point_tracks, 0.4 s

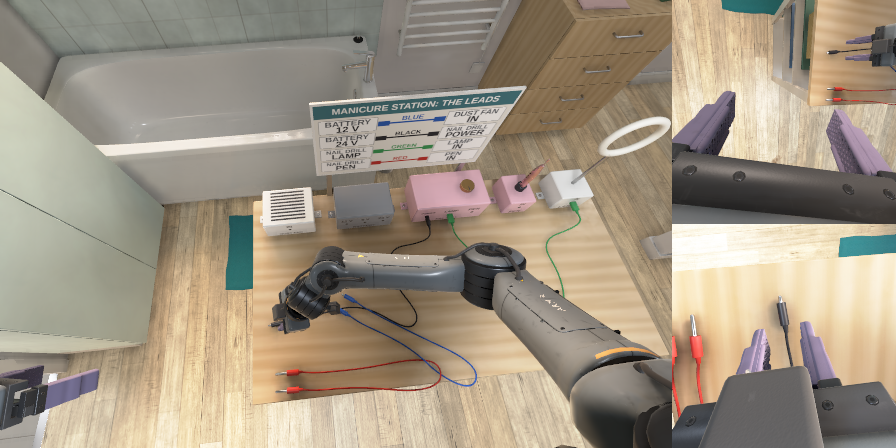R -135 242 790, -39 45 80, -22 -89 40, 34. L -410 230 457, 21 17 96, 98 -4 -20, 94. Base. Head -19 66. Camera 1726, 0 -41 -91
0: (295.8, 306.5, 0.694)
1: (283.8, 328.3, 0.779)
2: (280.6, 307.0, 0.800)
10: (-57.9, 413.0, 0.341)
11: (89.8, 380.8, 0.445)
12: (28.5, 375.9, 0.468)
base: (0.000, 0.000, 0.000)
head: (-0.334, 1.151)

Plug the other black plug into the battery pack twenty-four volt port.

0: (291.9, 309.6, 0.717)
1: (280.6, 330.4, 0.803)
2: (277.7, 309.6, 0.824)
